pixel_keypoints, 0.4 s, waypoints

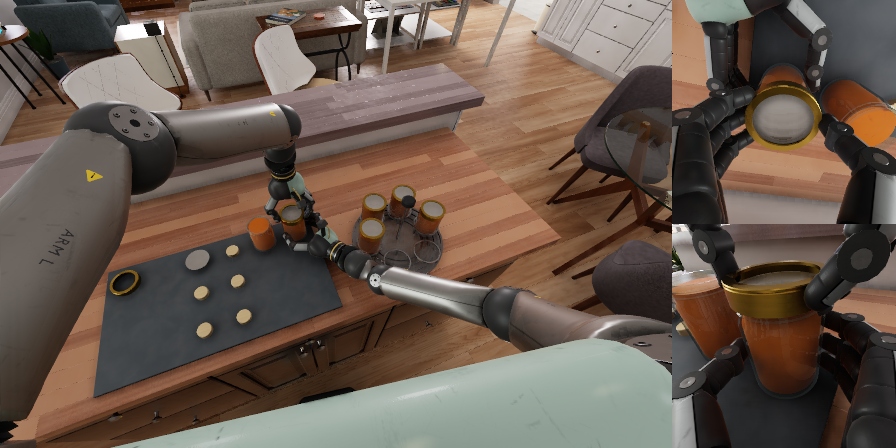R -121 10 845, -78 -42 47, 62 -63 47, 63, tips 0 -40 145, 23 40 147, 0 40 146, -23 40 147. L -128 -33 794, 0 60 80, -88 38 -29, 65, tips 0 41 145, 23 -35 146, 0 -42 147, -23 -35 146. Base. Camera 738, 0 -59 -80

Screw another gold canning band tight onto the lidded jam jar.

R489530500452514504468493496t500529493i500482497m500482497r500481497 L449437503444475529465488476t500471493i500514497m500522497r500515497 B500501500
